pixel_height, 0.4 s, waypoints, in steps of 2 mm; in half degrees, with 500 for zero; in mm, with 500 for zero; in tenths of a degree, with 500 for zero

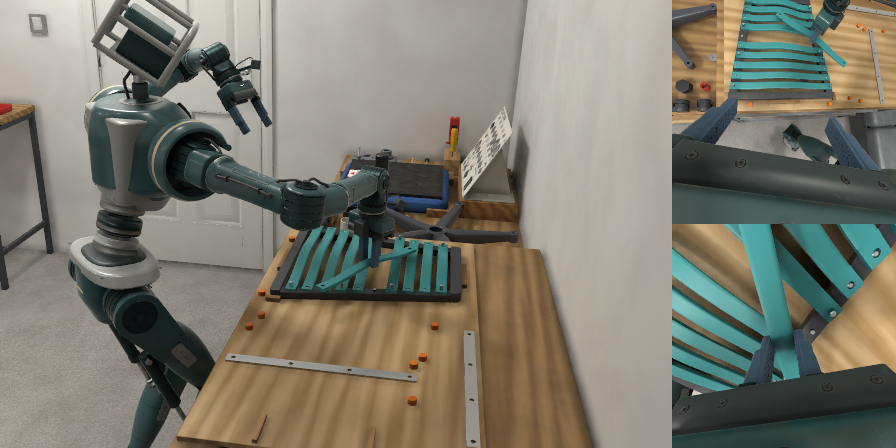R 103 748 1574, 0 100 0, 71 0 -71, 25. L -196 481 1819, 53 80 -28, -39 -7 -92, 110. Base. Camera 1641, 1 38 92, 100 -3 0

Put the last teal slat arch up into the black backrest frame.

R377247446500449500475 L255124580 B500500500
